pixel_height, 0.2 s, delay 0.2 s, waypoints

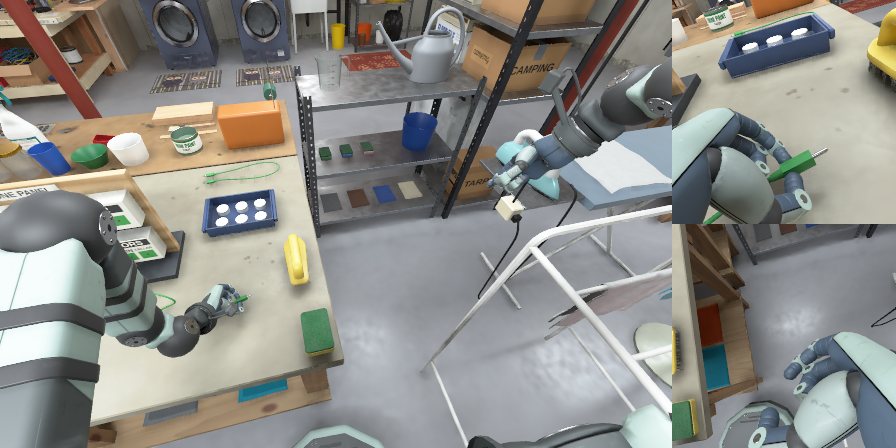R 269 326 373, -76 57 -31, 28 72 64, 20, tips 14 17 91, 14 62 92, 5 37 62, -8 34 55. L -240 656 316, 48 84 26, 49 -1 -87, 3, tips 14 -27 91, 16 -47 92, 5 -37 53, -8 -36 47. Base. Head -8 49. Camera 676, 0 75 66, 100 0 0

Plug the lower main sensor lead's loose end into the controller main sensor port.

R489185350500500500501t500500500i500500500m500500499r500500501 L239299026500499500497t501495498i501504498m500500500r500501501 B500500500
